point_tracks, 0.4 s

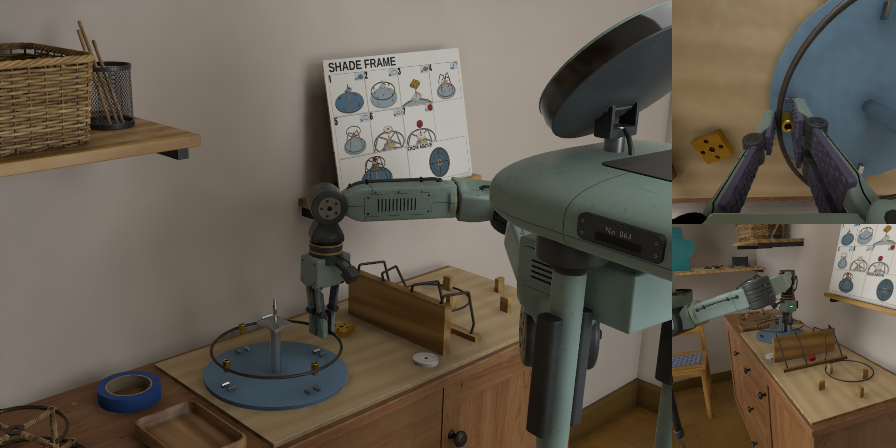R -23 198 1686, -2 96 28, -75 17 -64, 16. Camera 761, 1 -96 -29
0: (324.5, 266.5, 1.653)
1: (330.2, 322.8, 1.698)
2: (316.2, 327.3, 1.675)

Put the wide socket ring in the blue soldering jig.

0: (323.9, 267.5, 1.653)
1: (326.1, 324.9, 1.692)
2: (318.3, 327.3, 1.680)
